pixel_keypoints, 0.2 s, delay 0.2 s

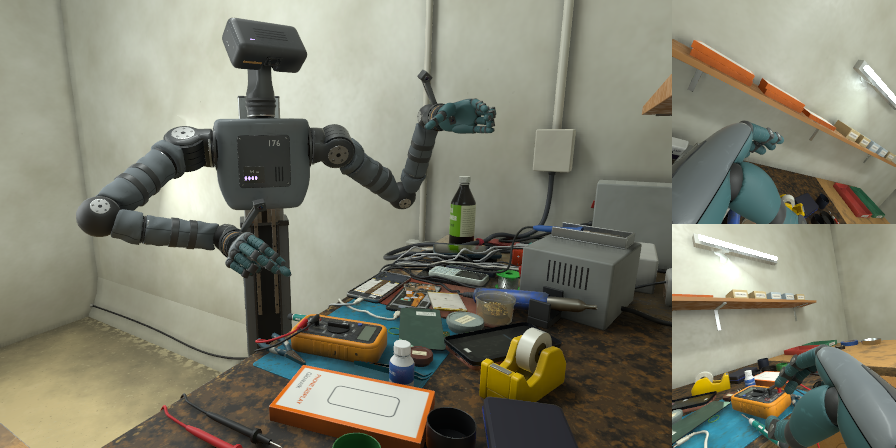R -104 82 812, 79 50 -36, -20 -34 -92, 34, tips 15 22 125, 23 71 126, 6 71 126, -10 40 66, -21 39 59. L 249 -217 897, -39 43 -81, -86 13 49, 96, tips 15 12 123, 21 -106 124, 4 -106 125, -13 -107 122, -28 -104 102. Camera 342, -1 -98 -22

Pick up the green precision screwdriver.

R396530514443576487437561512t501515497i499491498m500492498r500500498l500501498 L628323500592352500648331500
